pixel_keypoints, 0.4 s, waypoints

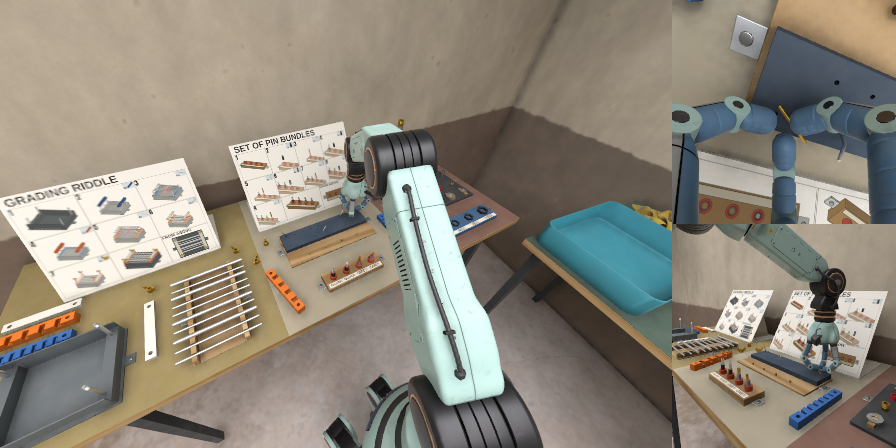R 63 -48 909, -1 70 71, -94 24 -25, 12, tips 0 -15 133, 12 7 132, -12 7 132. Base. Camera 638, 0 -71 -71

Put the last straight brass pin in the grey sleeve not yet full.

R518442503521479505511483502t500498500i502501500m498502501
